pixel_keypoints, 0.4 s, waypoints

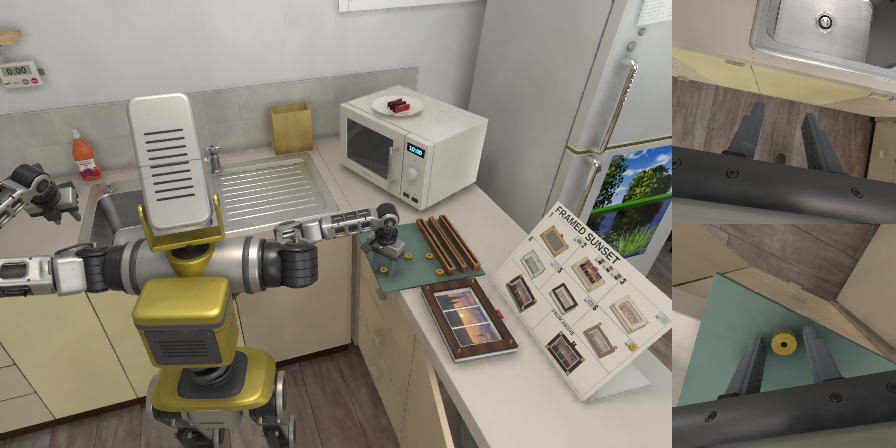R 152 143 1435, 1 80 60, -81 -35 48, 40. L -735 -16 1231, -13 41 90, 96 -18 22, 40. Base. Camera 1007, -1 -80 -60

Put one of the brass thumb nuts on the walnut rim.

R548522500549567506543563493 B500500500
